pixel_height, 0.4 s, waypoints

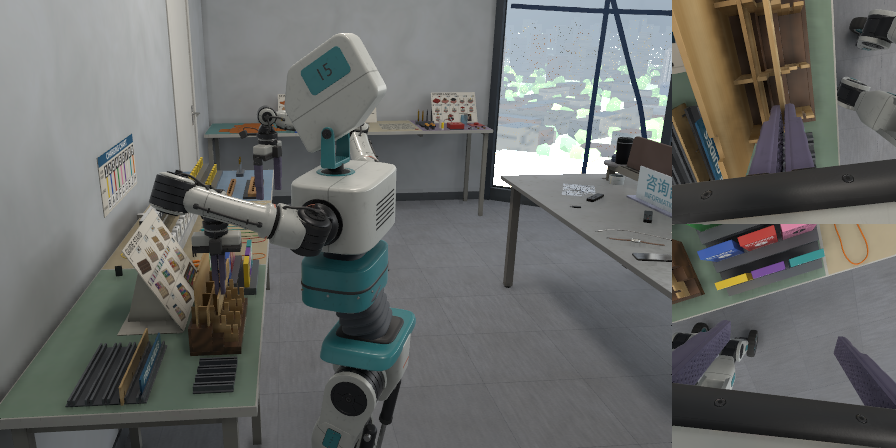R -231 541 2042, 0 100 0, 34 0 94, 128. L -326 699 1572, 0 100 1, 100 0 8, 4. Base. Camera 864, 0 31 95, 100 0 0

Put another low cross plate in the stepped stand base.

R268190323 L220292154499500501496 B500500500
